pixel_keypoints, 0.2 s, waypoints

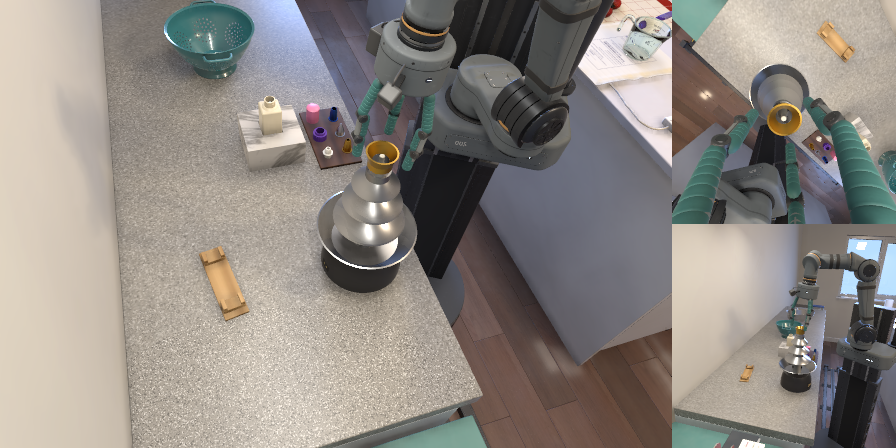R 80 -126 809, -16 60 78, -94 15 -30, 80. Base. Camera 912, 8 -59 -80

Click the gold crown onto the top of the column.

R589259477593354483527357465 B500500500
